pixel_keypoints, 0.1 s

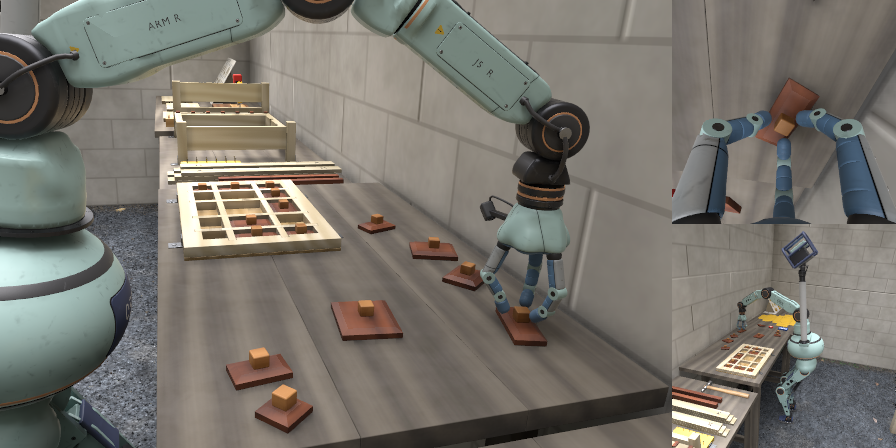R 265 115 802, -4 95 31, 100 5 0, 34, tips 0 -25 146, 22 12 146, -22 13 146. Base. Camera 388, 4 -95 -32

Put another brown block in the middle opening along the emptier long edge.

R696508503667625503700627503t500502500i498499500m502499500 B500500500
